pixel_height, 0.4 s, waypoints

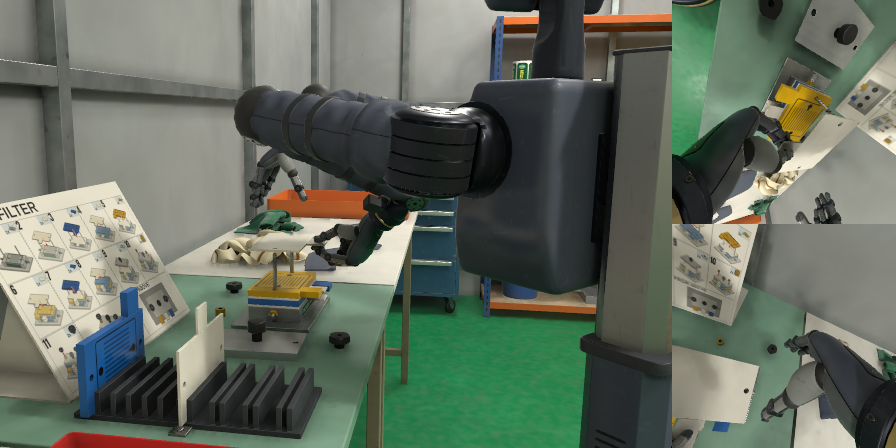R -122 177 1351, 10 98 -17, -91 16 38, 96, tips 15 -12 123, 21 106 124, 4 106 125, -13 107 122, -28 104 102. L -31 250 1230, -84 6 55, -1 -100 9, 0, tips 16 -40 123, 23 -53 125, 7 -52 125, -10 -41 59, -21 -39 54. Base. Camera 398, 0 17 99, 100 -1 0

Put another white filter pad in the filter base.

R277198221500500500500 L319247140498500501500t505464479i497519491m497518489r501501500l501500500
